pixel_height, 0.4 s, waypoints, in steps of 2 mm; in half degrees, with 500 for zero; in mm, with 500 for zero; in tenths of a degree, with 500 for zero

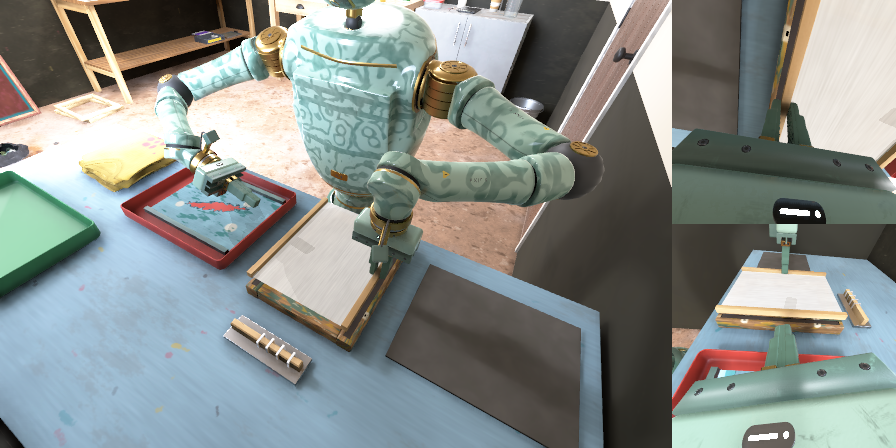R -170 448 547, 81 34 -48, -40 -28 -87, 0. L 100 484 389, -1 100 -1, -86 0 51, 11. Base. Camera 1349, 2 68 73, 100 -3 0

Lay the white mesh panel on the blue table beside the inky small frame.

R252200451500500500500 L379274427495500503489 B500500500
